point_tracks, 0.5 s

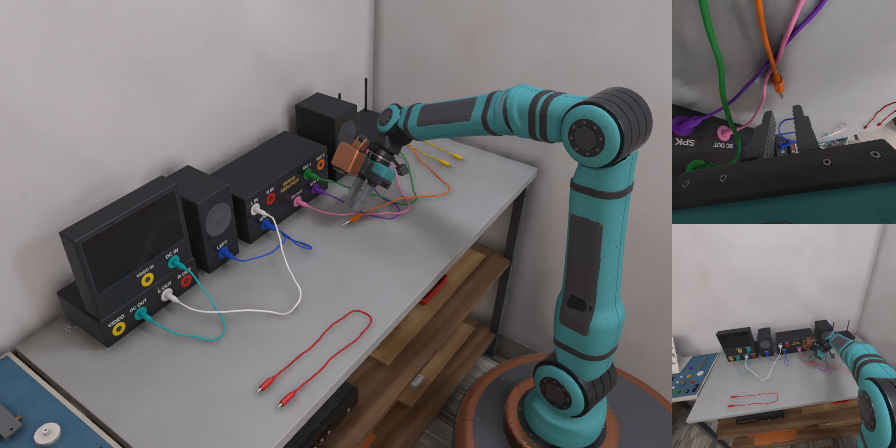R 44 -51 1561, -49 86 15, 62 46 -64, 23. Camera 955, -2 -80 -60
0: (376.4, 160.7, 1.543)
1: (347.2, 198.9, 1.574)
2: (358.1, 206.4, 1.547)

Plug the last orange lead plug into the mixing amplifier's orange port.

0: (370.6, 177.5, 1.550)
1: (341.3, 214.3, 1.587)
2: (351.2, 222.5, 1.558)
